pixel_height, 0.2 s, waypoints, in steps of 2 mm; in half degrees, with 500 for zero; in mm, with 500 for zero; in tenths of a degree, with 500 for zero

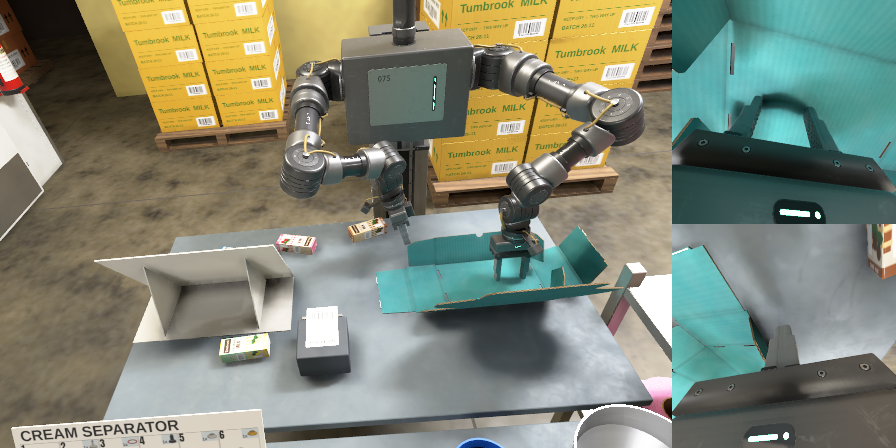R 131 854 948, 27 95 -19, -2 20 98, 0. L 396 889 814, 1 98 -18, -100 0 -3, 59. Base. Camera 1685, -6 63 77, 100 9 0

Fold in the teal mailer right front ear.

R411252406495498500500 L509277393500501499501 B500500500
